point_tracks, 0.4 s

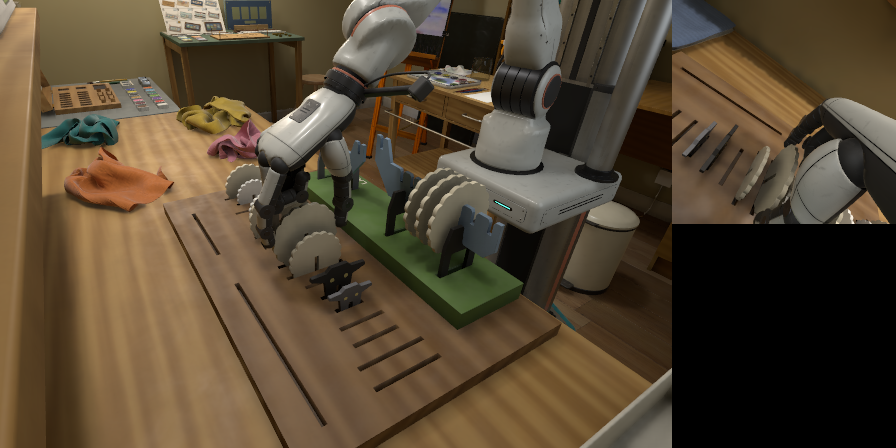R -47 2 613, -1 87 49, -85 25 -46, 68, tips 22 5 177, 21 126 178, 9 62 98, -14 57 87, -30 57 78. Camera 405, 3 -85 -52
0: (301.5, 147.4, 0.554)
1: (328.9, 217.4, 0.633)
2: (276.9, 232.2, 0.593)
3: (0.022, 0.005, 0.177)
4: (0.021, 0.126, 0.178)
5: (0.009, 0.062, 0.098)
6: (-0.014, 0.057, 0.087)
7: (-0.030, 0.057, 0.078)

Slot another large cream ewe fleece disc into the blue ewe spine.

0: (322.0, 95.2, 0.520)
1: (344.1, 177.1, 0.596)
2: (299.3, 187.7, 0.562)
3: (0.023, 0.025, 0.177)
4: (0.022, 0.107, 0.178)
5: (0.009, 0.062, 0.091)
6: (-0.015, 0.058, 0.081)
7: (-0.030, 0.058, 0.073)
